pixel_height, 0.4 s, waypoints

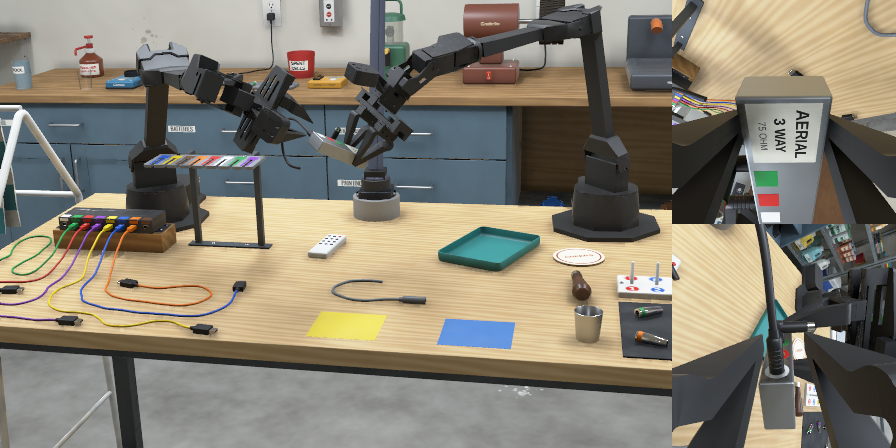R -69 354 1684, 71 47 52, 54 -84 2, 24. L 12 408 1696, -65 75 -9, 40 24 -89, 40. Camera 627, -1 30 95, 100 4 0

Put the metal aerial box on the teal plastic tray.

R277111301499501500499 L361158209505494496496
